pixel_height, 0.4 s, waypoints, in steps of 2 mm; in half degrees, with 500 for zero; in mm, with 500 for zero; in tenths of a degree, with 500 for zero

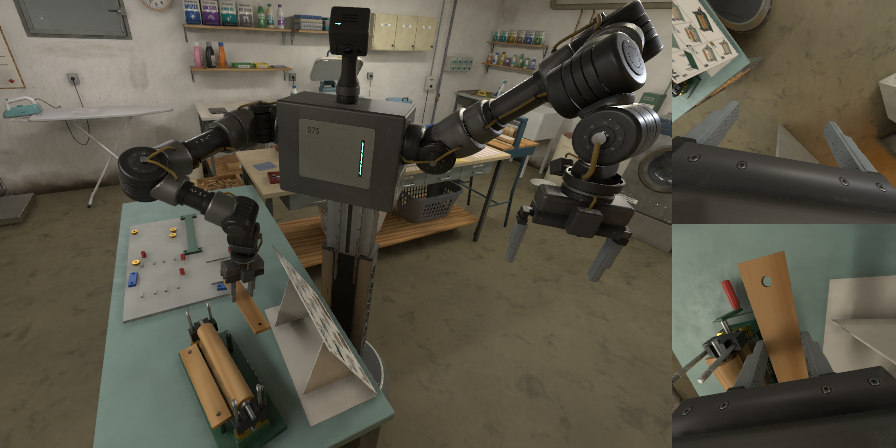R -246 694 717, -11 99 -8, 81 14 58, 43. L 363 311 419, 0 100 0, 94 0 -35, 110. Base. Camera 1668, 2 52 85, 100 -5 0

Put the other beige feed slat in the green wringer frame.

R256308498498495503487 L551261678500500500500 B500500500
